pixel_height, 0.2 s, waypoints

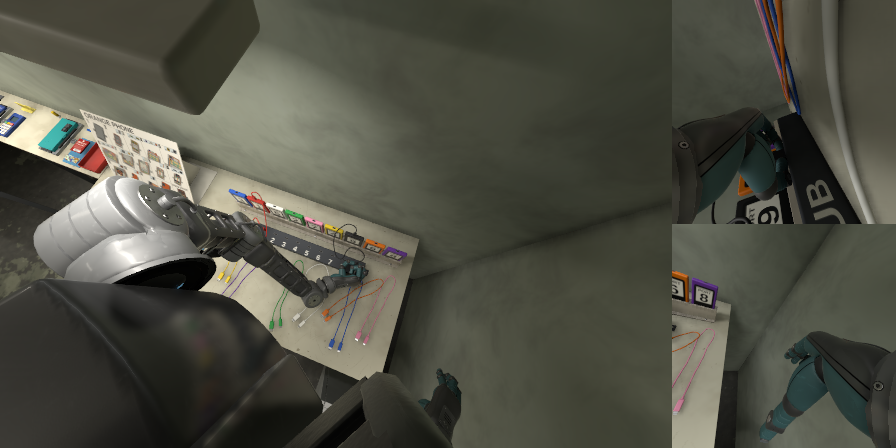R 232 713 -212, -1 100 -1, 80 1 60, 96, tips 15 -12 123, 21 106 124, 4 106 125, -13 107 122. L 85 926 153, 40 28 87, -91 7 40, 2, tips 15 -35 105, 18 -59 109, 7 -45 63, -10 -43 56. Base. Camera 970, 0 95 32, 100 0 0

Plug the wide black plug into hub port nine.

R424389257500500500500 L356260044500500501498t501499499i501502499m500500501r500500500 B500500500
